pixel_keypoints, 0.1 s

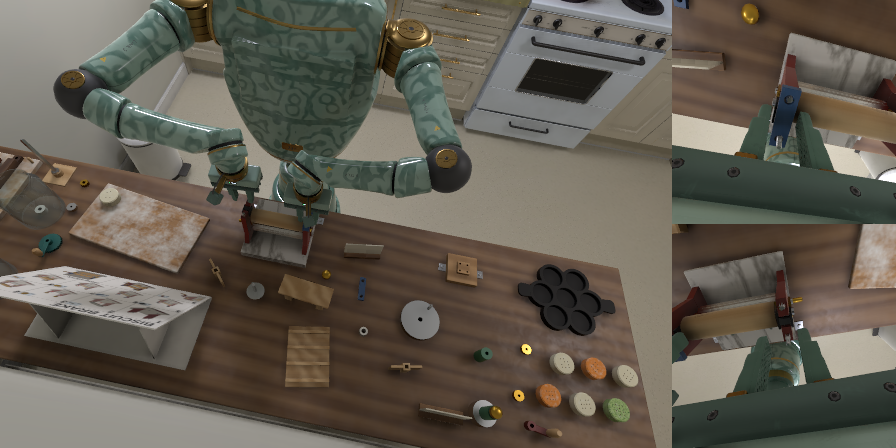R -237 -70 942, -6 42 91, -99 -15 0, 30. L -74 -16 986, -7 48 87, -98 -19 3, 28. Base. Camera 1014, 8 -48 -87

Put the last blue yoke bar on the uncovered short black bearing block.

R398419500 L471452498 B500500500
